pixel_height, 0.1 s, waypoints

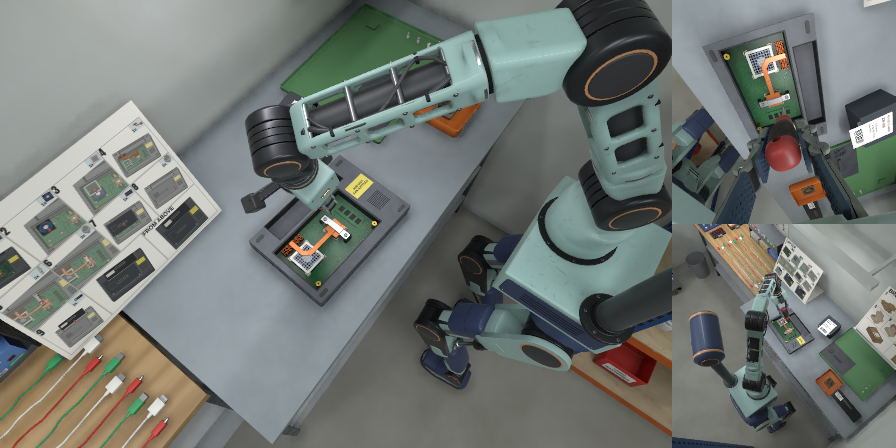R -28 678 393, 14 95 29, -75 -9 65, 31. Base. Camera 884, 0 89 45, 100 0 0

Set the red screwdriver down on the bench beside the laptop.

R319210197509456481470 B500500500
